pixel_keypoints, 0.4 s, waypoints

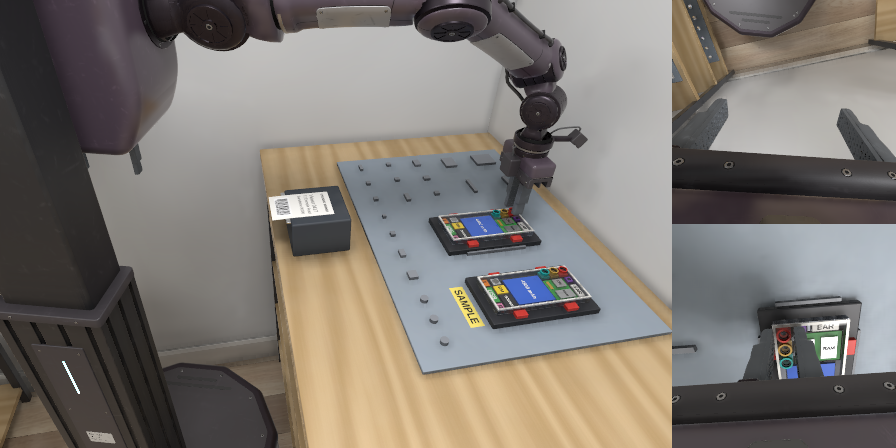R 359 -39 965, -2 80 60, 20 59 -78, 19. L -493 -127 1049, -3 80 60, -100 -7 6, 110. Base. Camera 588, 2 -80 -60

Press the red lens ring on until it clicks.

R692388498673463493680474503 L261336500247409500304415500 B500500500
